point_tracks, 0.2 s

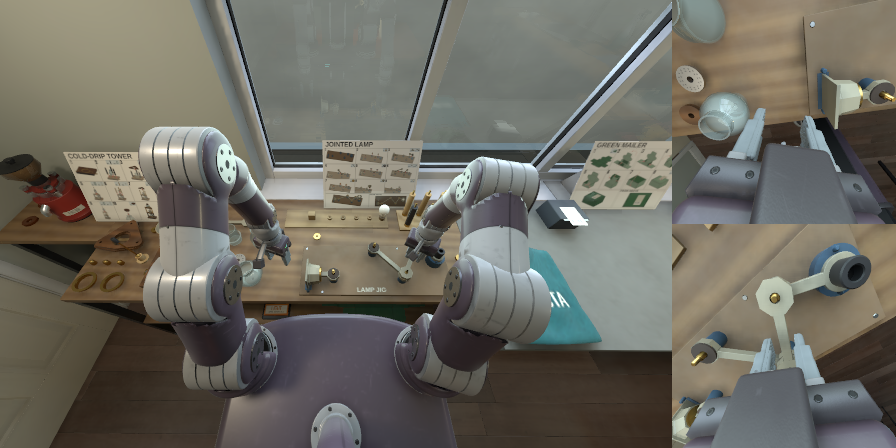R 277 113 799, -1 57 82, 88 39 -26, 28. L -189 112 743, 0 59 81, 94 28 -20, 50. Base. Head 0 54. Camera 821, 0 -58 -81
0: (423.9, 237.2, 0.701)
1: (406.1, 251.7, 0.806)
2: (419.3, 257.5, 0.793)
10: (269.7, 237.4, 0.646)
11: (287.6, 260.0, 0.736)
12: (268.9, 253.4, 0.750)
base: (0.000, 0.000, 0.000)
head: (-0.001, 0.948)

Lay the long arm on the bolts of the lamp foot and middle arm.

0: (426.4, 232.9, 0.681)
1: (407.8, 248.4, 0.786)
2: (421.4, 254.4, 0.773)
10: (269.7, 237.4, 0.646)
11: (287.7, 260.0, 0.736)
12: (268.9, 253.5, 0.750)
